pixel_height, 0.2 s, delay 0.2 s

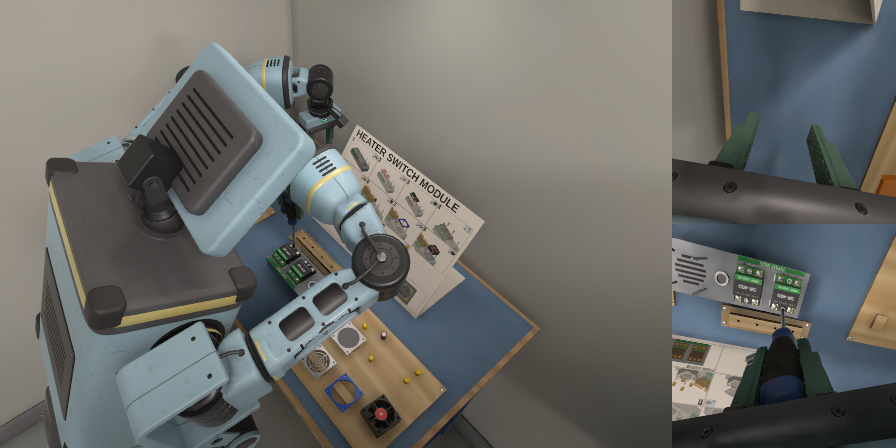R -73 773 690, 3 100 7, -91 -1 42, 29. L -16 846 1014, 1 100 0, -85 1 -52, 51. Base. Camera 973, 3 76 64, 100 -4 0

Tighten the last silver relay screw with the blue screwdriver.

R292211197500596501471 L319145126 B500500500
